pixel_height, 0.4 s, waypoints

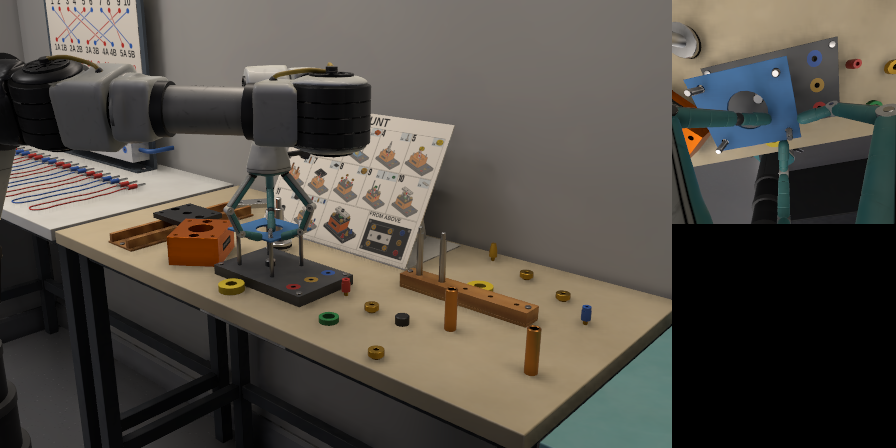R -120 460 1282, 1 100 -1, 9 -1 -100, 39, tips 0 -25 166, 22 13 167, -23 13 167. Base. Camera 532, 0 31 95, 100 1 0

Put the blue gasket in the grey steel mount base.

R272263042500500500485t500512494i488491494m511491494 B500499500
